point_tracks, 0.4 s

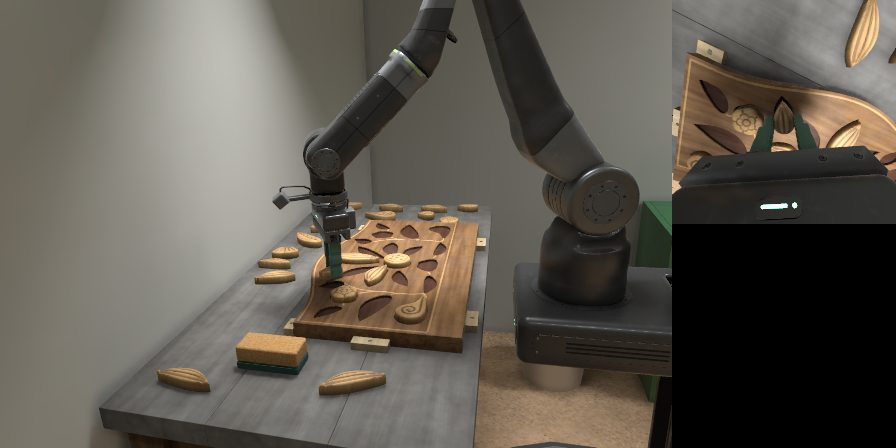R -4 85 1004, 7 94 32, -24 -30 93, 29. Base. Camera 1259, -7 -95 -32
0: (328.2, 207.3, 0.965)
1: (335.8, 272.8, 0.981)
2: (329.9, 263.1, 1.026)
base: (0.000, 0.000, 0.000)

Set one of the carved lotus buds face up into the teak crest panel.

0: (329.1, 213.7, 0.970)
1: (335.8, 277.8, 0.990)
2: (331.2, 269.9, 1.026)
